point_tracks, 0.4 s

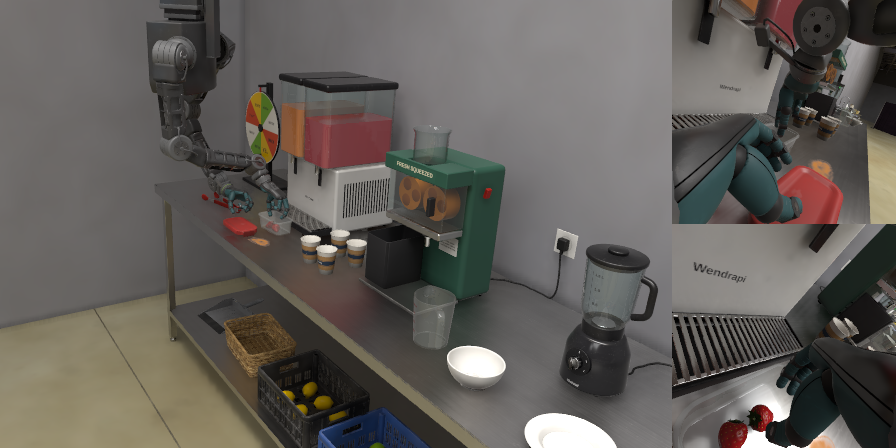R -245 -39 2633, -8 96 27, 92 17 -35, 41, tips 15 19 125, 24 75 125, 6 75 125, -10 40 66. L -408 -60 2690, 8 79 -61, -98 17 9, 40, tips 15 -19 124, 24 -75 126, 6 -74 125, -10 -41 66. Base. Camera 941, 5 -94 -34
0: (277.3, 185.2, 2.600)
1: (269.1, 212.3, 2.643)
2: (282.3, 214.8, 2.622)
3: (0.015, 0.019, 0.125)
4: (0.024, 0.075, 0.125)
5: (0.006, 0.075, 0.125)
6: (-0.010, 0.040, 0.066)
10: (238.8, 187.4, 2.763)
11: (231.6, 210.1, 2.692)
12: (245.3, 207.6, 2.687)
13: (0.015, -0.019, 0.124)
14: (0.024, -0.075, 0.126)
15: (0.006, -0.074, 0.125)
16: (-0.010, -0.041, 0.066)
base: (0.000, 0.000, 0.000)

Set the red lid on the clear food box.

0: (277.4, 181.2, 2.595)
1: (269.1, 208.4, 2.638)
2: (282.4, 210.9, 2.617)
3: (0.015, 0.019, 0.124)
5: (0.006, 0.076, 0.125)
10: (238.4, 186.8, 2.763)
11: (232.8, 209.9, 2.694)
12: (246.6, 207.2, 2.692)
14: (0.024, -0.074, 0.126)
